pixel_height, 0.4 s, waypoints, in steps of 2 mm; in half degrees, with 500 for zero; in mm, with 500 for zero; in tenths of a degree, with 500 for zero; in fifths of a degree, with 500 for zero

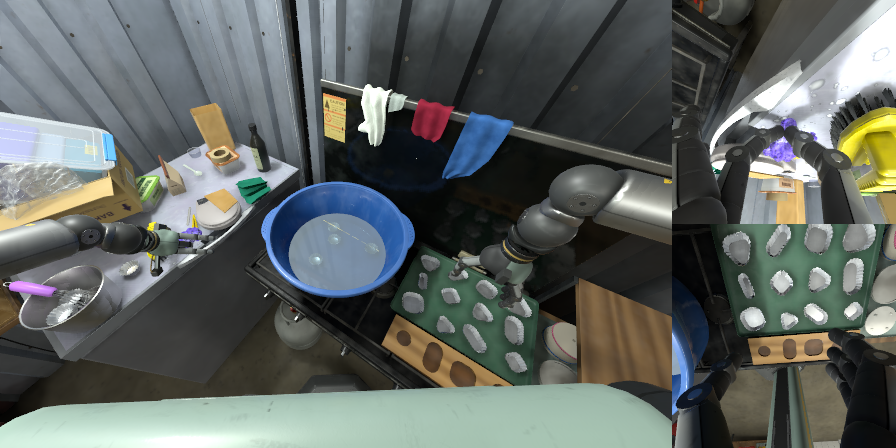R 368 535 248, 1 100 0, 83 -1 -56, 99, tips 0 -59 145, 23 58 147, 0 58 147, -23 58 147. L -515 633 432, -1 86 50, -100 -1 0, 0, tips 0 9 146, 23 -93 137, 0 -6 148, -23 -93 137. Base. Head -2 50. Camera 1517, 0 77 64, 100 0 0

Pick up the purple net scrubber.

R479282491500500500501t500500500i500500500m500500500r500500500 L181242450t500468479i500512507m500545464r500512507
